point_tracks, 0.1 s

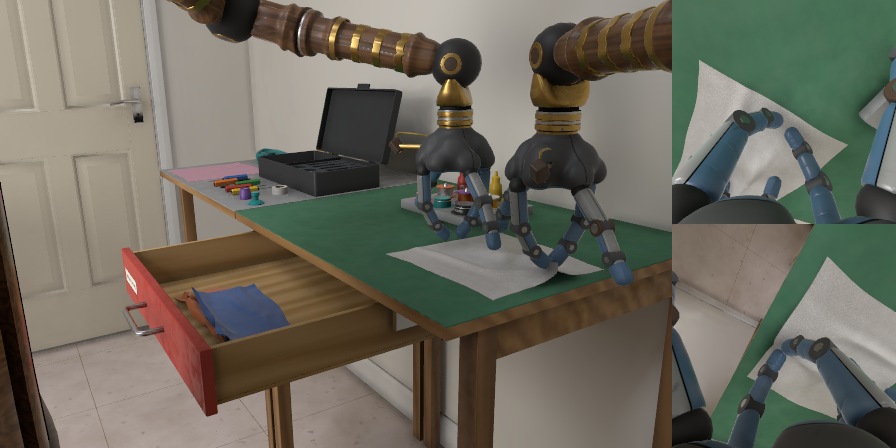R 310 47 857, 3 97 26, -26 -24 93, 195, tips 0 -148 155, 9 0 178, 0 136 163, -10 0 178. L 207 9 1041, 3 97 25, -26 -23 94, 195, tips 0 148 155, 15 0 179, 0 -138 162, -15 0 179. Base. Camera 1134, -3 -97 -26
0: (553.4, 173.7, 0.826)
1: (598.6, 279.6, 0.756)
2: (508.4, 235.8, 0.958)
3: (0.000, -0.148, 0.155)
4: (0.009, 0.000, 0.178)
5: (0.000, 0.136, 0.163)
6: (-0.010, 0.000, 0.178)
10: (453.4, 160.6, 1.011)
11: (427.1, 214.6, 1.142)
12: (482.6, 244.4, 0.940)
13: (0.000, 0.148, 0.155)
14: (0.015, 0.000, 0.179)
15: (0.000, -0.138, 0.162)
16: (-0.015, 0.000, 0.179)
base: (0.000, 0.000, 0.000)

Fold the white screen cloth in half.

0: (553.6, 171.5, 0.825)
1: (598.9, 277.3, 0.755)
2: (508.6, 233.9, 0.957)
3: (0.000, -0.147, 0.155)
4: (0.005, 0.000, 0.176)
6: (-0.005, 0.000, 0.176)
10: (453.3, 160.6, 1.011)
11: (427.1, 214.5, 1.142)
12: (482.5, 244.4, 0.940)
13: (0.000, 0.147, 0.155)
15: (0.000, -0.139, 0.161)
16: (-0.014, 0.000, 0.179)
